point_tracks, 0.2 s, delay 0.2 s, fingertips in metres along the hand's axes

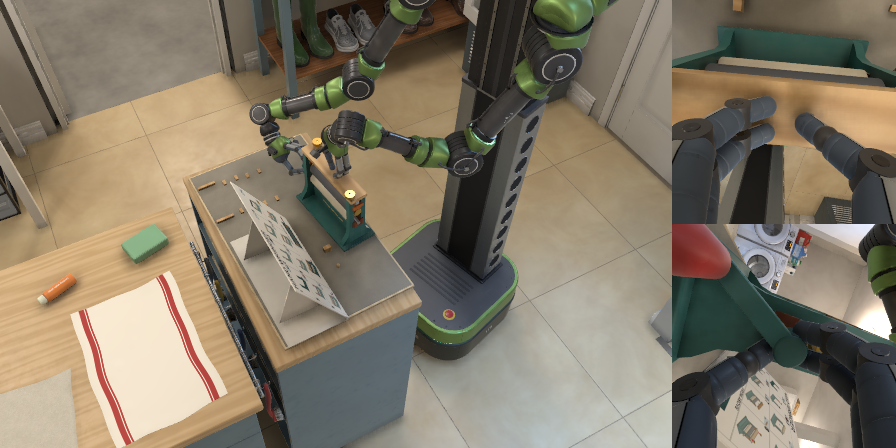R -99 -184 2180, 73 54 -41, 30 -80 -52, 10, tips 0 -13 143, 12 15 145, -12 15 145. L -1 -160 1984, 1 62 79, -57 -64 51, 14, tips 0 17 146, 12 -14 147, -12 -14 147. Base. Camera 2571, -2 -62 -79
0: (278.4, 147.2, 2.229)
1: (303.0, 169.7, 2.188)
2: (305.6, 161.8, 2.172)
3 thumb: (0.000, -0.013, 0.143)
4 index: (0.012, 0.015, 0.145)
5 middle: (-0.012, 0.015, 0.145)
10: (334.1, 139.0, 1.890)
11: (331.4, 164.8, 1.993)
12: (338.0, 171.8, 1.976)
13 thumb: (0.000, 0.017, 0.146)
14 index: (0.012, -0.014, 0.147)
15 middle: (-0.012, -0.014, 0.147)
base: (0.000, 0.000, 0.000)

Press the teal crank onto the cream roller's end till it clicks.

0: (277.5, 145.8, 2.233)
1: (302.6, 166.9, 2.189)
2: (304.3, 161.6, 2.178)
3 thumb: (0.000, 0.023, 0.119)
4 index: (0.012, -0.015, 0.130)
5 middle: (-0.012, -0.017, 0.129)
10: (334.4, 141.8, 1.896)
11: (331.1, 166.4, 2.001)
12: (339.6, 175.4, 1.978)
13 thumb: (0.000, 0.025, 0.148)
14 index: (0.012, -0.016, 0.147)
15 middle: (-0.012, -0.016, 0.148)
base: (0.000, 0.000, 0.001)
